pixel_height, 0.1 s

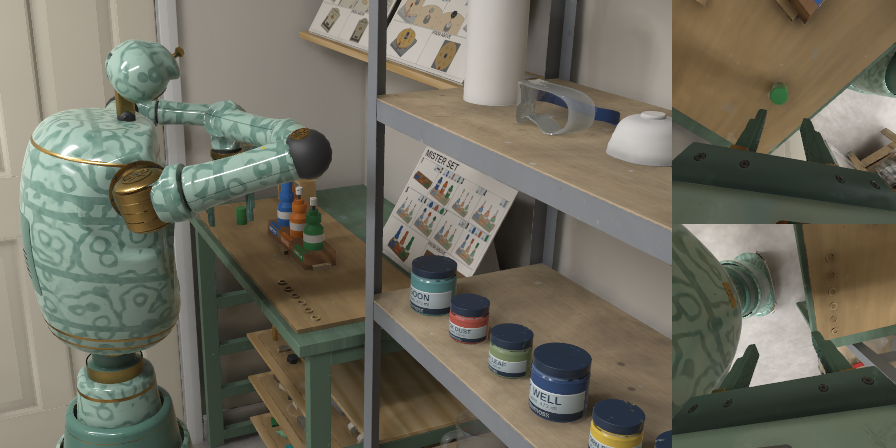R -227 639 1766, 2 100 -2, 93 -1 37, 74. L -291 759 2331, -1 100 -1, -60 -1 -80, 48. Base. Camera 873, 0 35 94, 100 0 0

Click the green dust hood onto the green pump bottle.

R230217234 L239196093501500499500
